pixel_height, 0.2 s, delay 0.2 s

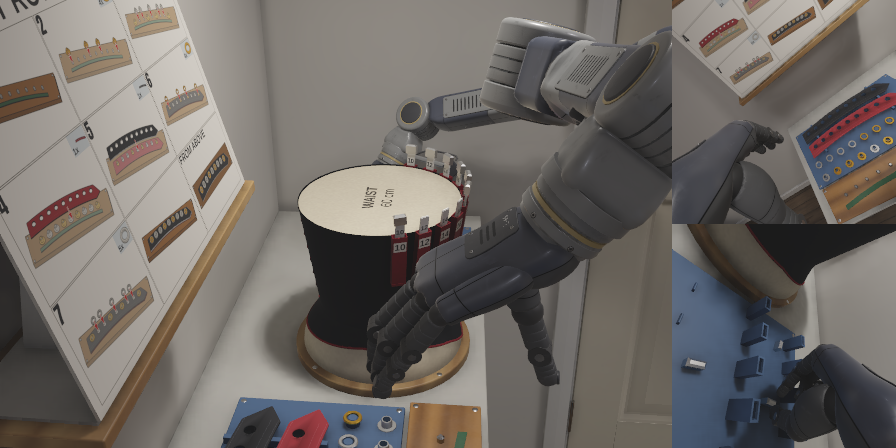R 22 699 1293, -26 94 20, -56 2 -83, 4, tips 15 33 124, 16 60 125, 6 44 74, -10 40 66, -21 39 60. L 80 365 462, 0 100 0, 99 0 -14, 96, tips 15 12 123, 21 -106 124, 4 -106 125, -13 -107 122, -28 -104 102. Base. Camera 728, -2 46 89, 100 5 0

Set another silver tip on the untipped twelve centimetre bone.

R364238017500500500501t500500500i500500500m500499500r500500499l501500499 L465366363500500500500 B500500500
